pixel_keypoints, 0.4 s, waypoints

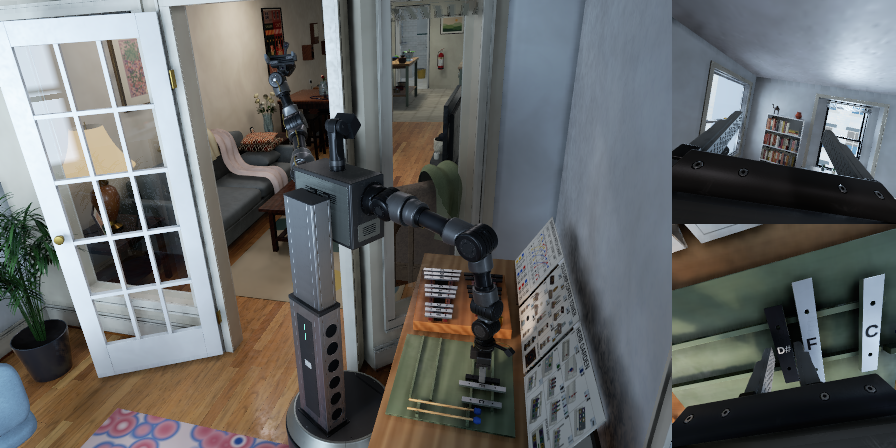R 517 535 1687, 6 91 40, -30 40 -87, 28. L -255 -756 2142, -4 9 -100, -100 8 5, 110. Base. Camera 1241, -6 -91 -40

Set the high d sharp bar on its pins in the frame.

R646688503644722503644736503 L447258500 B500500500
